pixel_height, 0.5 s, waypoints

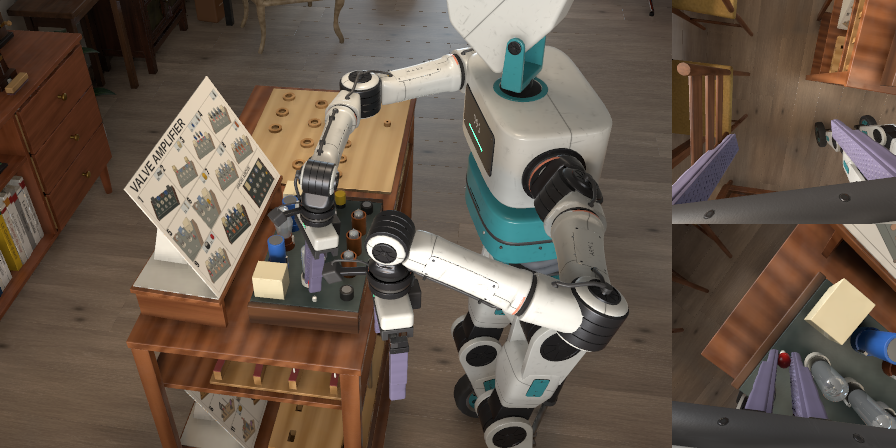R -93 1121 1133, -10 99 -4, -34 0 94, 17. L 46 985 817, 0 100 0, -13 0 99, 128. Base. Camera 1233, -3 65 76, 100 4 0

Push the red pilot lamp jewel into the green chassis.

R313293077500500500484 L389357248 B500500500
